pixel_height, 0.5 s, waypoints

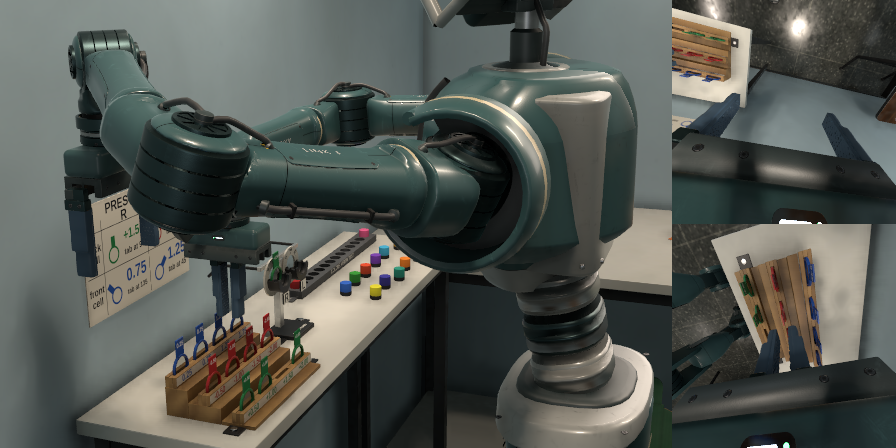R -155 480 1303, 0 100 0, -93 0 38, 13. L -245 320 1059, 0 100 0, -38 0 -92, 110. Base. Camera 614, 0 27 96, 100 2 0

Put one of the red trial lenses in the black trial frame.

R229337090500500500500 L119248294
